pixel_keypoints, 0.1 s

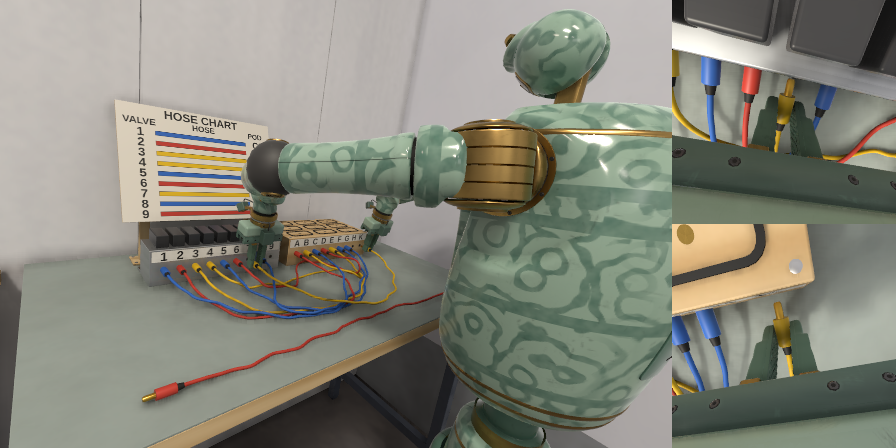R 116 86 1185, -31 86 41, 74 -5 67, 15. L -221 105 884, -25 91 34, 74 -5 67, 15. Base. Camera 378, 15 -96 -23

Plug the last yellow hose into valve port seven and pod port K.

R542491501528533506532533497 L426496502421555496415556508 B500500500
